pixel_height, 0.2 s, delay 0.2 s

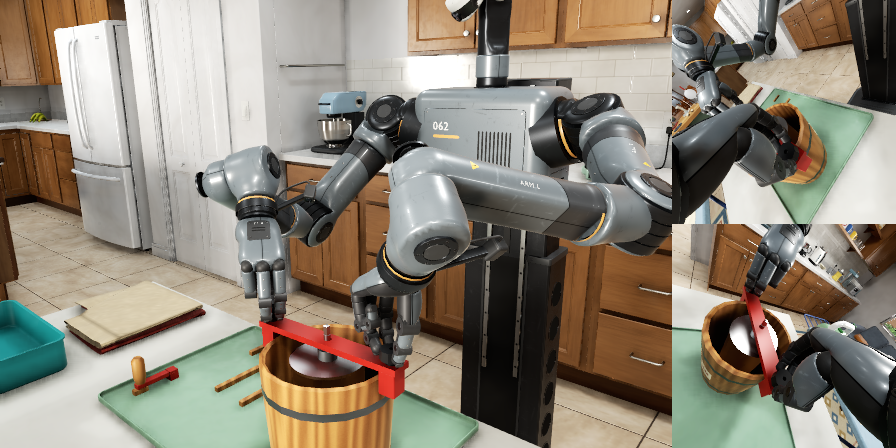R -105 341 788, 1 100 -1, 12 -1 -99, 22, tips 14 26 123, 25 63 124, 6 66 125, -14 43 56. L 60 341 645, -1 100 1, 41 1 -91, 22, tips 16 -28 123, 25 -68 124, 6 -65 123, -14 -43 56. Camera 576, -1 26 97, 100 3 0

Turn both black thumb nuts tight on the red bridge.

R272305236500504500485t510528490i499489496m500486494r500499500 L391347236500504500485t500477491i499515496m500510496r500500500
